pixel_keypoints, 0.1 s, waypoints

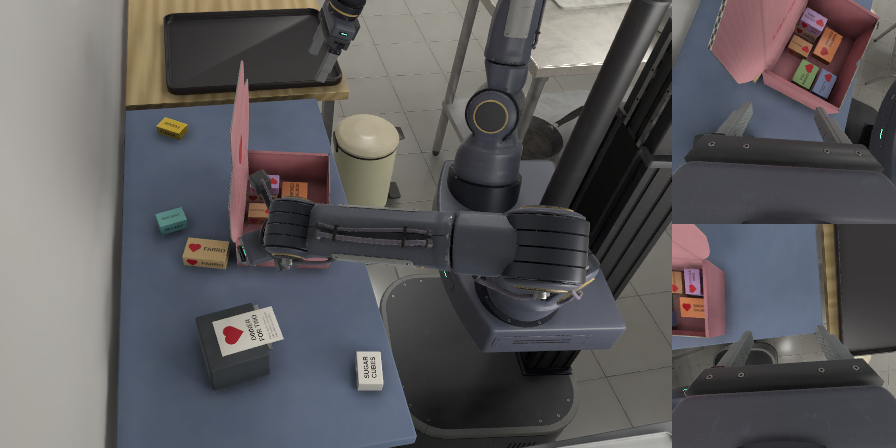R -38 -343 1322, -41 65 64, -16 -74 65, 91. L -106 39 1032, -22 15 96, 92 -30 26, 90. Base. Camera 926, 7 -67 -74

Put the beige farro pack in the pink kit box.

R504184500485280500478236500 L408528496439527495374545503 B500500500
